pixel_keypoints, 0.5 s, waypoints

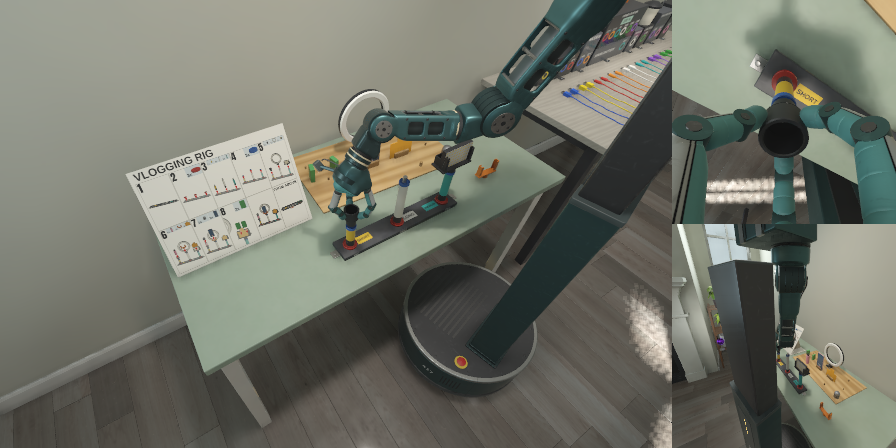R 39 -34 942, 0 67 75, 82 -42 37, 34, tips 0 -25 152, 21 12 152, -24 14 152. Base. Camera 846, 0 -65 -76

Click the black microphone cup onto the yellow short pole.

R515431508507487510520478504t499531483i468483479m536474471 B500500500
